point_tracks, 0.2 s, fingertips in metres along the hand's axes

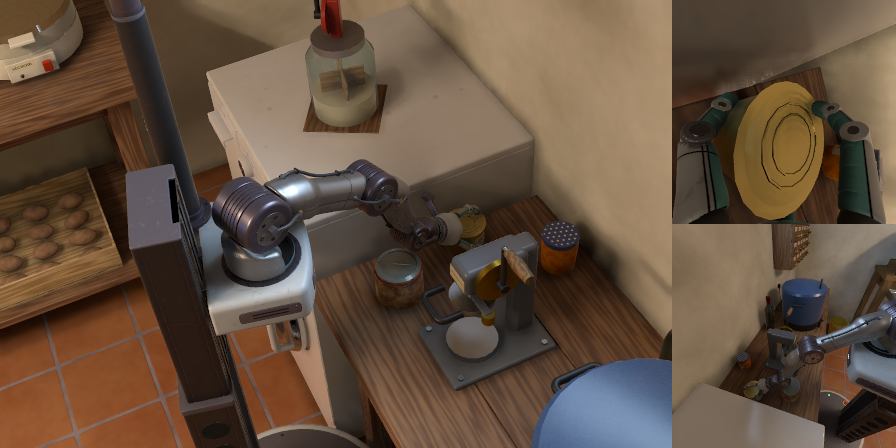R 305 6 2198, 66 -6 75, 75 -2 -66, 85, tips 0 -56 125, 33 19 126, -46 27 126. Camera 2405, -10 -69 -71
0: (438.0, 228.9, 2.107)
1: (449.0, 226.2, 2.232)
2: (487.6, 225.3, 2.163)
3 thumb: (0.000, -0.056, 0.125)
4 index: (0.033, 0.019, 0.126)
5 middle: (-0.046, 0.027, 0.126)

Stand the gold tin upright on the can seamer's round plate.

0: (438.0, 229.0, 2.107)
1: (452.1, 226.2, 2.226)
2: (484.4, 225.4, 2.169)
3 thumb: (0.000, -0.025, 0.122)
4 index: (0.010, 0.006, 0.119)
5 middle: (-0.007, 0.005, 0.118)
